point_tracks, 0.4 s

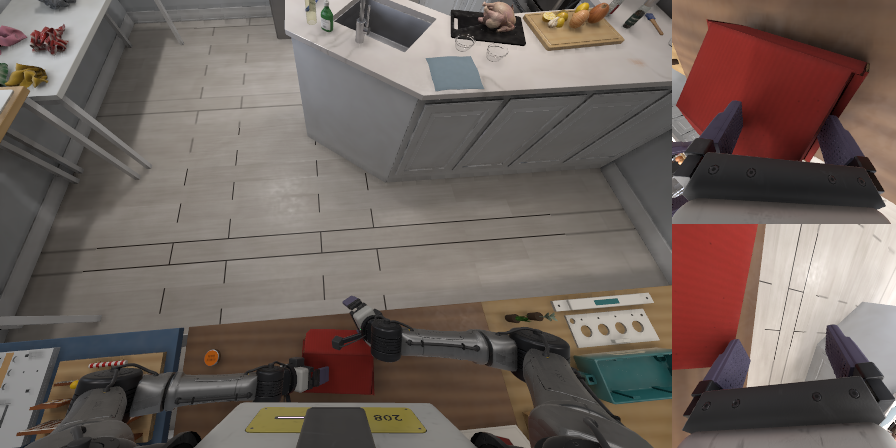R 63 286 702, -33 4 94, -43 -89 -11, 94. L -75 470 714, 57 30 76, -82 19 54, 93. Base. Head 0 69. Camera 955, 0 -36 -93
0: (374.1, 329.6, 0.589)
1: (362.8, 329.5, 0.708)
2: (347.4, 298.6, 0.696)
10: (283.1, 379.1, 0.622)
11: (298.3, 367.9, 0.744)
12: (325.5, 373.6, 0.683)
base: (0.000, 0.000, 0.000)
head: (0.002, 1.199)

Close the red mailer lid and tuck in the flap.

0: (335.7, 327.1, 0.612)
1: (335.4, 325.2, 0.735)
2: (335.7, 291.1, 0.729)
10: (283.3, 378.5, 0.627)
11: (298.8, 367.5, 0.749)
12: (325.7, 373.2, 0.687)
